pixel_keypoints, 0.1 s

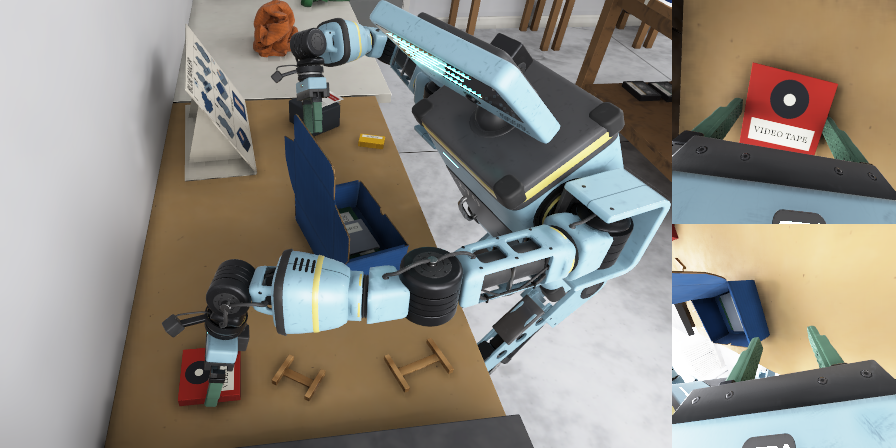R -58 -246 1339, 6 99 15, -35 -12 93, 64. L -221 264 934, -28 78 55, -15 -61 78, 110. Base. Camera 841, 3 -75 -66

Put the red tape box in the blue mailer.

R474285500 L389658496378681493376762512 B500500500
